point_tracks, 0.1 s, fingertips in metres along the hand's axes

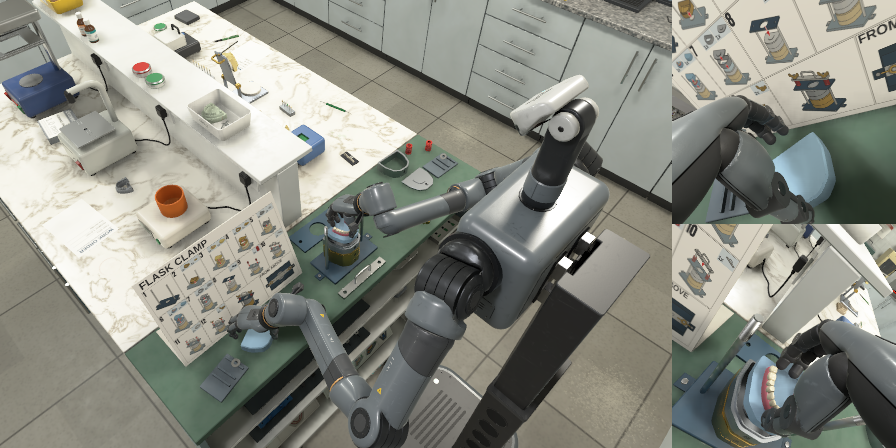R 20 9 1448, 0 62 78, -72 -55 43, 48, tips 16 14 124, 26 78 125, 6 79 124, -15 78 121. L -211 284 1354, 0 63 78, 96 23 -18, 81, tips 16 3 124, 28 -95 125, 6 -95 125, -17 -95 121. Base. Camera 2180, 0 -63 -78
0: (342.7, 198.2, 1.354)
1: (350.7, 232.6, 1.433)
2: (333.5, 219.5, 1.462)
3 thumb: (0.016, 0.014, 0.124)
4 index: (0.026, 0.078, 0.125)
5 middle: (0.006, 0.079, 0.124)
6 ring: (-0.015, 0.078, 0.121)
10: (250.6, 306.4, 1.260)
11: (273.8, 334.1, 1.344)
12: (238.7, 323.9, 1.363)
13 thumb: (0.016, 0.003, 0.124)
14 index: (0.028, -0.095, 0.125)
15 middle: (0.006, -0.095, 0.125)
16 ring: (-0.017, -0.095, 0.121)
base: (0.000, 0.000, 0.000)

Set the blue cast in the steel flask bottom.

0: (341.5, 199.5, 1.358)
1: (348.1, 232.3, 1.440)
2: (334.6, 222.0, 1.463)
3 thumb: (0.020, 0.041, 0.118)
4 index: (0.025, 0.063, 0.123)
5 middle: (0.006, 0.072, 0.123)
6 ring: (-0.015, 0.075, 0.121)
13 thumb: (0.017, 0.002, 0.124)
15 middle: (0.006, -0.096, 0.125)
